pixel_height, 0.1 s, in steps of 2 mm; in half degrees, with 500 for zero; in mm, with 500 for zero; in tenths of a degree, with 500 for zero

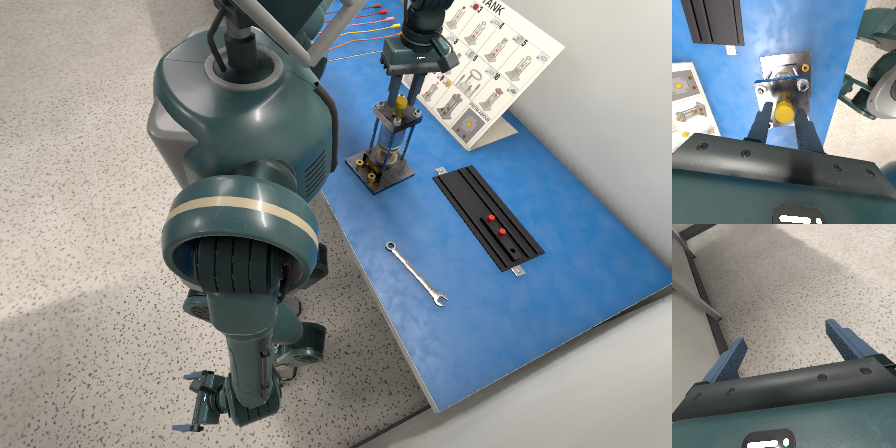R -315 1090 123, -82 57 0, 1 0 100, 110. L 175 462 614, 0 100 -1, -97 0 -24, 32. Base. Camera 1568, 7 84 55, 100 -9 0

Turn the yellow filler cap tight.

R183401239 L401098553500442500500
